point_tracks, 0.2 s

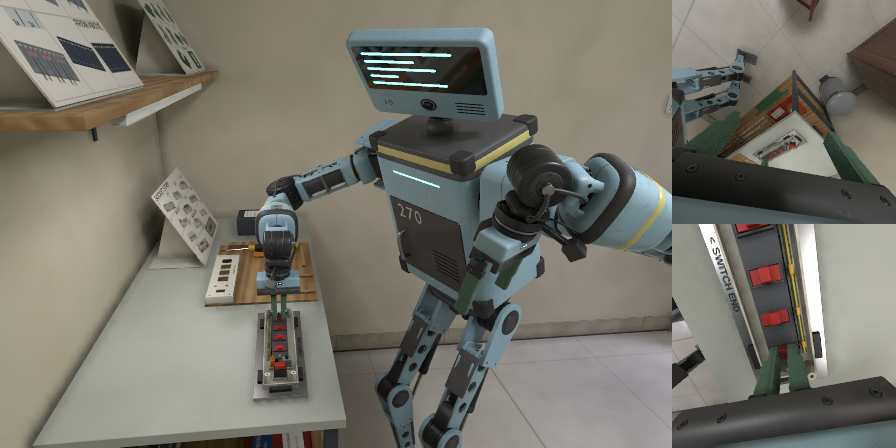R -155 246 1235, -2 94 35, -99 3 -15, 11. L 236 109 723, -18 84 51, -74 23 -63, 110. Base. Camera 715, 2 -94 -35
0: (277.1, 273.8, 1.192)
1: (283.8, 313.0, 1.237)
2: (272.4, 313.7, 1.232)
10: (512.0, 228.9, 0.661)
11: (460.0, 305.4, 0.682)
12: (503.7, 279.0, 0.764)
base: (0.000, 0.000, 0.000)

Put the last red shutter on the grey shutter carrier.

0: (276.9, 273.9, 1.192)
1: (281.8, 313.1, 1.236)
2: (274.4, 313.6, 1.233)
10: (511.7, 228.6, 0.661)
11: (459.8, 305.1, 0.682)
12: (503.5, 278.8, 0.764)
